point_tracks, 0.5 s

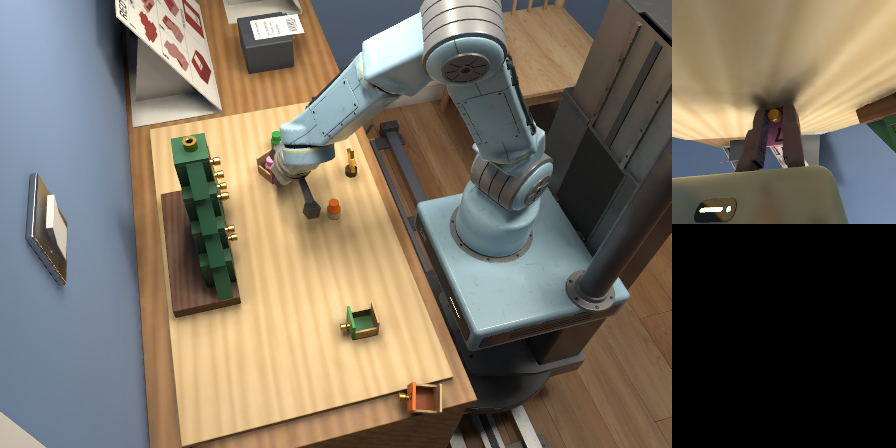R -106 -85 1131, -31 25 92, -75 53 -40, 17. Camera 1678, 0 -61 -79
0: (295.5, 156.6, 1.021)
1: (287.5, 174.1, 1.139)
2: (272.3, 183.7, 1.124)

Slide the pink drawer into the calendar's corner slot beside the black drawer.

0: (297.2, 155.6, 1.024)
1: (285.6, 175.4, 1.137)
2: (277.4, 180.5, 1.129)
